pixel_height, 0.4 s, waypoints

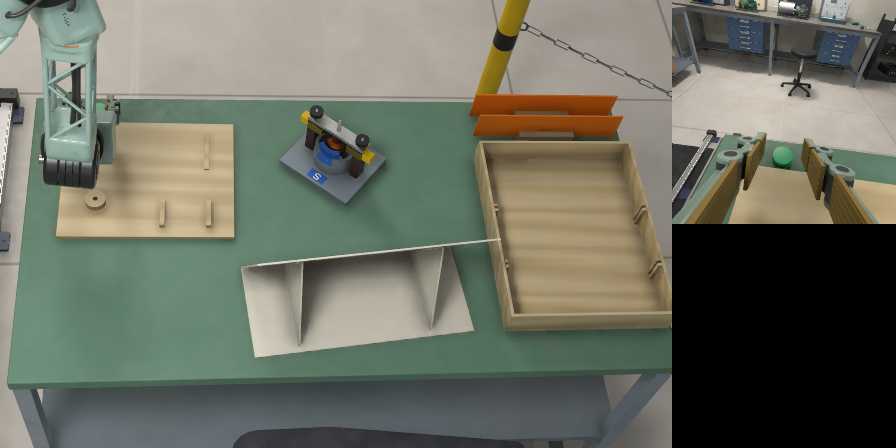R -313 1649 1334, -5 56 83, 100 0 6, 55. Base. Camera 1740, 9 83 55, 99 -10 0

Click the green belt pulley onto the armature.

R092105081500500500500 B500500500
